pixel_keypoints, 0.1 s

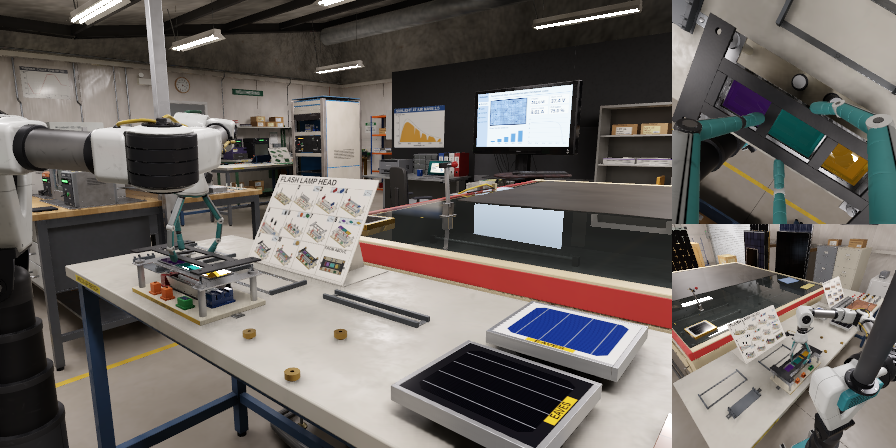R -358 67 1122, -10 95 28, 71 27 -65, 76, tips 0 -35 197, 46 18 199, -46 18 199. Base. Camera 374, -2 -98 -18

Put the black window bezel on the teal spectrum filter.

R354472500346534497362550506t500500500i479496498m521496498 B500500500
